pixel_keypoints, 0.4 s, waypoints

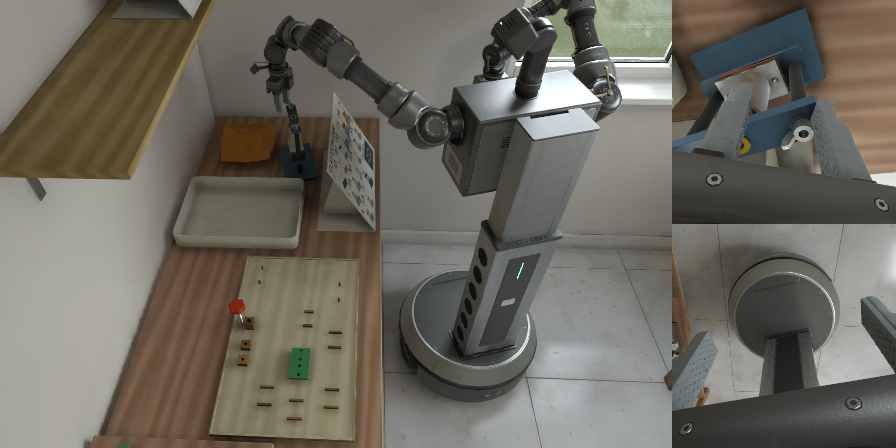R 530 -417 1834, 2 68 73, 97 -18 14, 110. L -187 -418 1806, 2 68 73, 39 -68 62, 45. Base. Camera 2063, -2 -68 -73

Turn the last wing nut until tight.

R654279500 L451274505456310507451328502
